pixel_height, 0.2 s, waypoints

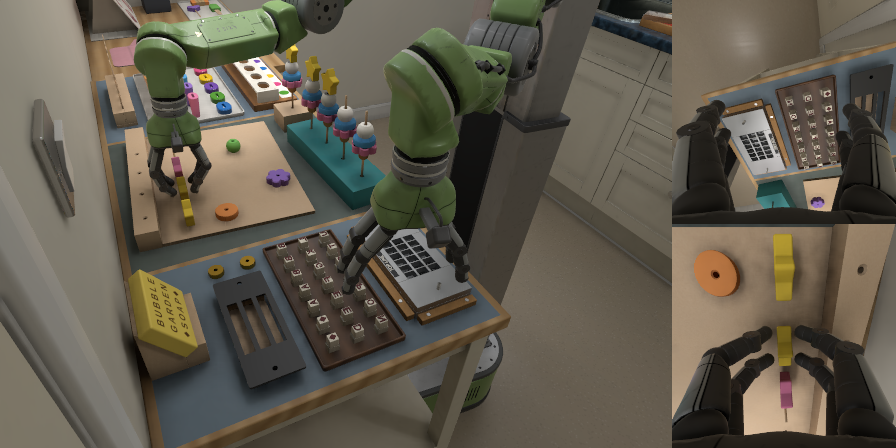R -290 530 761, -4 100 -6, -93 -6 -37, 24, tips 18 -20 147, 18 20 147, -18 20 147, -18 -20 147. L 95 429 431, 0 100 0, -99 0 -16, 126, tips 18 74 147, 18 -74 147, -18 -74 147, -18 74 147. Base. Camera 576, 1 64 77, 100 -2 0

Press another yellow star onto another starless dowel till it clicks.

R181183045500500500476t500508500i500491500m500491500r500508500 L401268148 B500500500
